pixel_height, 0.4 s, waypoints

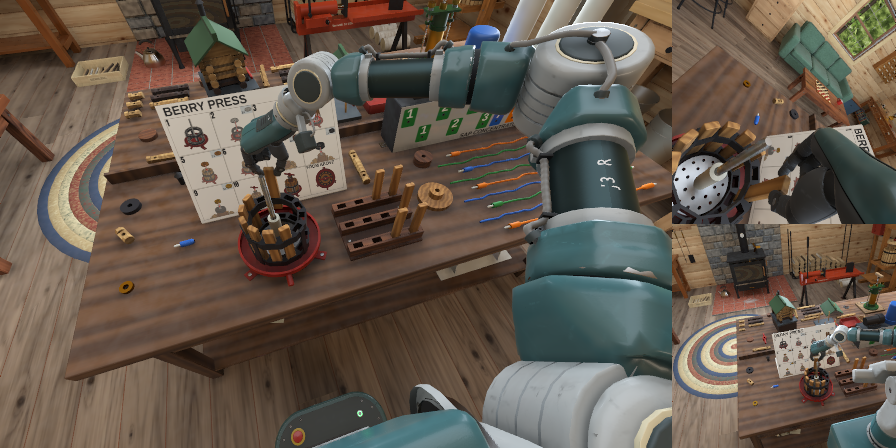R -141 414 429, -4 99 12, -100 -4 -6, 8, tips 16 31 124, 15 63 125, 7 45 63, -10 42 56, -22 42 51. Base. Camera 631, 0 82 58, 100 0 0

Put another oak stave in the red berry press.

R271183178500500500492t500508498i501492498m500500500r500499501l501499500 B500500500
